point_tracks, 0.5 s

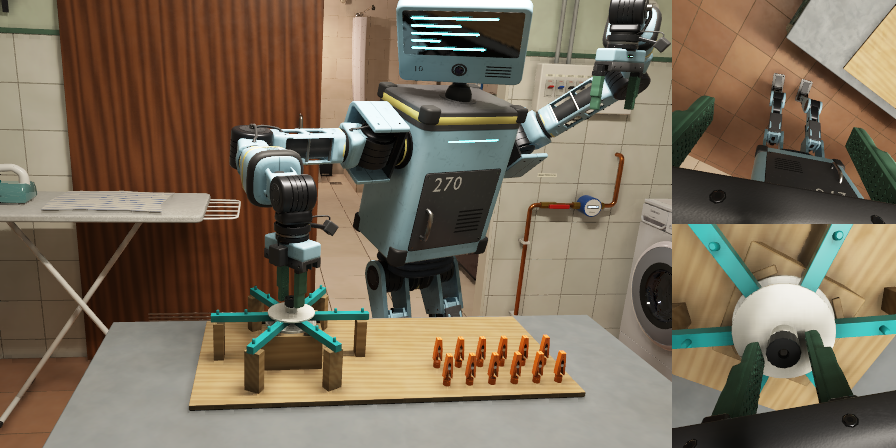R -87 144 1128, -4 96 27, 72 22 -66, 36. L 636 -275 1330, -4 96 27, -88 9 -47, 110. Base. Camera 1445, 4 -96 -27
0: (291.3, 238.0, 1.095)
1: (280.9, 292.5, 1.147)
2: (299.9, 301.1, 1.110)
10: (620.8, 48.9, 1.298)
11: (592.8, 103.2, 1.300)
12: (629.8, 103.4, 1.360)
base: (0.000, 0.000, 0.000)

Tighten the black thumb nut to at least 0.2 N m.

0: (291.3, 237.9, 1.095)
1: (285.8, 295.4, 1.133)
2: (294.7, 298.0, 1.123)
10: (620.8, 48.9, 1.298)
11: (592.8, 103.3, 1.300)
12: (629.8, 103.4, 1.360)
